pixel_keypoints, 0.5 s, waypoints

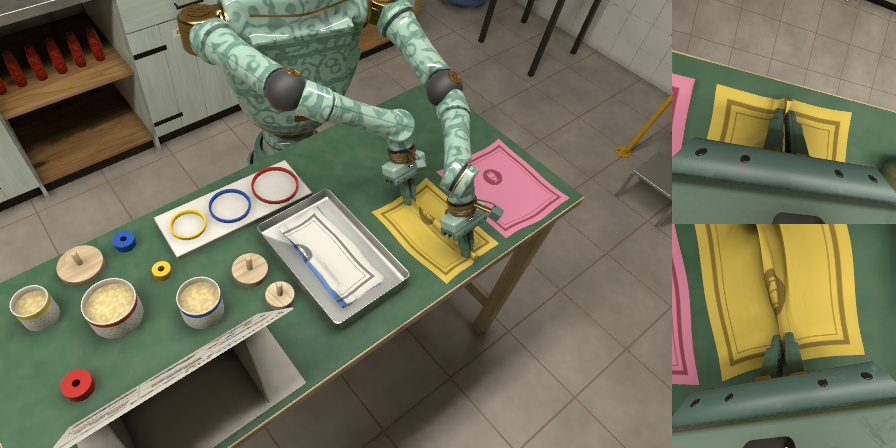R 194 -65 1379, 21 82 53, -78 47 -42, 6. L 323 67 1287, 22 82 53, -78 47 -41, 5. Base. Camera 1905, 5 -60 -80

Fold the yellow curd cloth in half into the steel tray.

R566403500574461499569465501 L625480501627543502632537499
